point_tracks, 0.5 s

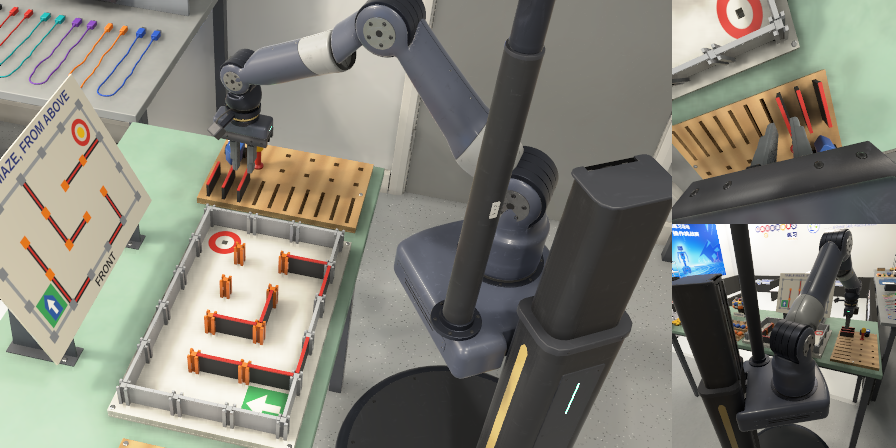R -190 -122 1714, -7 73 68, -96 -22 15, 20. Base. Camera 1168, 7 -73 -68
0: (242.2, 116.0, 1.633)
1: (252.0, 165.7, 1.711)
2: (233.4, 161.6, 1.717)
base: (0.000, 0.000, 0.000)

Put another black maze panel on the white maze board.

0: (242.4, 119.7, 1.646)
1: (252.3, 168.6, 1.725)
2: (233.6, 165.1, 1.729)
